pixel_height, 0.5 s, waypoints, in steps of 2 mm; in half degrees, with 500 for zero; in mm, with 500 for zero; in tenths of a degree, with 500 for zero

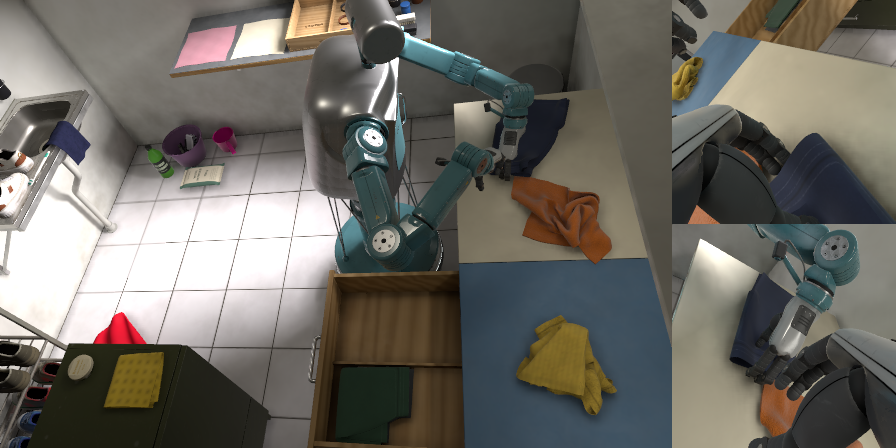R 145 1159 921, 1 100 0, 62 0 78, 51, tips 15 14 125, 21 79 125, 4 80 125. L 220 1284 1053, 2 100 5, 31 -5 95, 54, tips 15 -12 124, 21 -81 125, 4 -81 125. Base. Camera 2121, -19 79 58, 97 24 0

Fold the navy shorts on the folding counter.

R487177481500500500499t500501500i500500500 L505165417500500500453t502467493i500522496m500514497
